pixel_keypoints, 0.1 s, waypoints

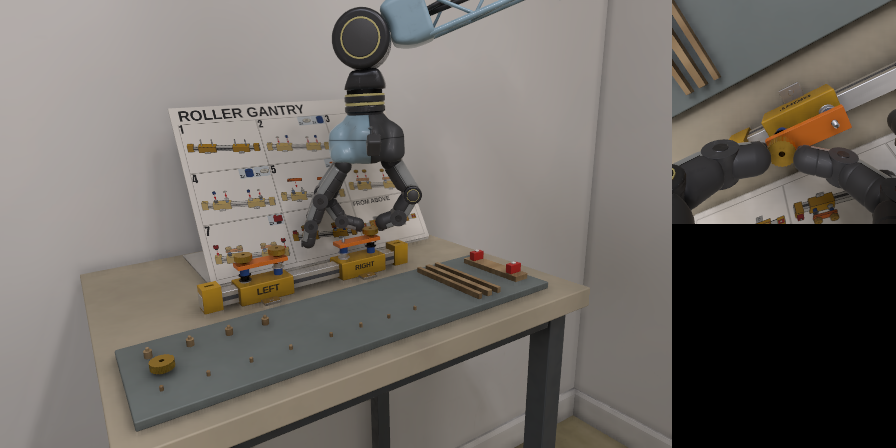R 52 6 764, 5 97 25, -100 5 1, 17, tips 0 -22 158, 30 95 176, 0 18 161, -30 95 176. Camera 272, -5 -97 -26

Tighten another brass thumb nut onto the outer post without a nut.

R530390499539504500525505499t500505498i500500500m500492496r500501500
